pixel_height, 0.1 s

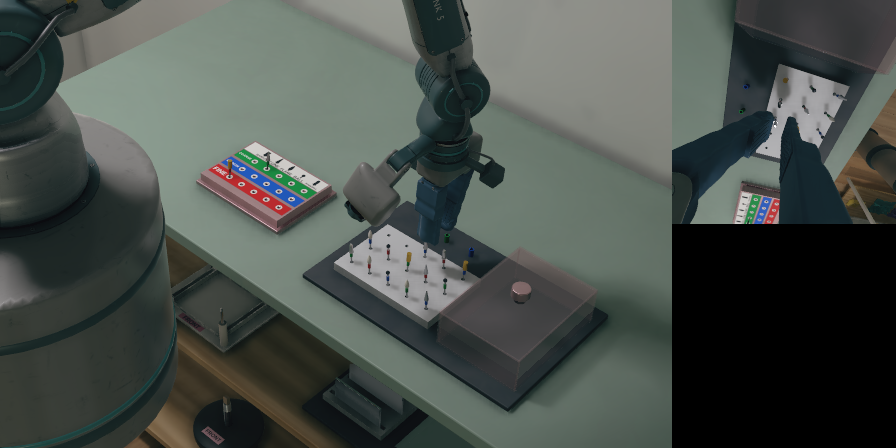R 139 994 1167, -4 100 4, -68 0 -73, 15. Camera 1081, 1 64 77, 100 -1 0

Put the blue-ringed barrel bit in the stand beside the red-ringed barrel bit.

R457244084500500499500
